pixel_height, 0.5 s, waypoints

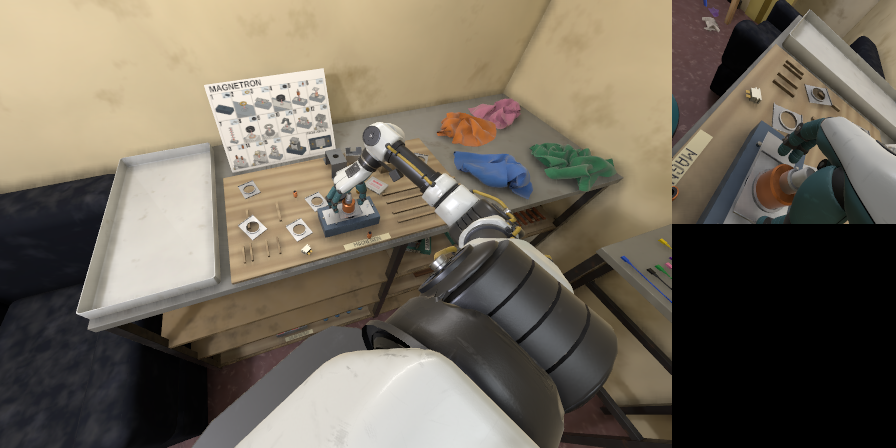R 35 586 509, 0 100 -1, -95 0 -30, 65, tips 15 7 124, 23 86 125, 6 87 125, -10 40 66, -22 39 59. Base. Head -41 53. Camera 677, 0 80 60, 100 0 0

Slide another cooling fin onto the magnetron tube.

R341185145500527500501t500500500i500500500m500500500r500500499l500500500 B500500500 E500500
